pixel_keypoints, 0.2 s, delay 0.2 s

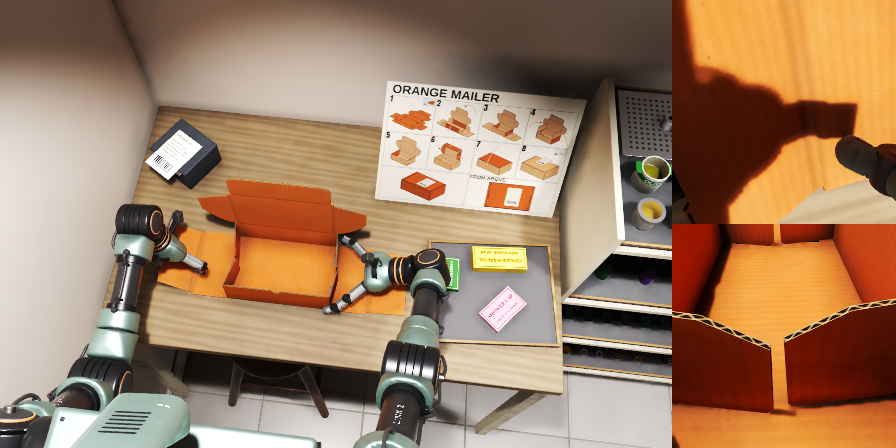R -10 109 1466, -90 5 43, 13 -91 39, 126, tips 0 -87 138, 12 84 140, -12 81 142. L -340 97 1476, 18 43 88, 92 25 -31, 56, tips 0 37 135, 12 -36 136, -12 -36 136. Base. Camera 1398, 0 -42 -91

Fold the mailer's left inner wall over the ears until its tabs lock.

R543571502489619502498528502t500512506i500495502m500482507 L321538459355585459339554465t500500500i500500500m500500500 B500500500
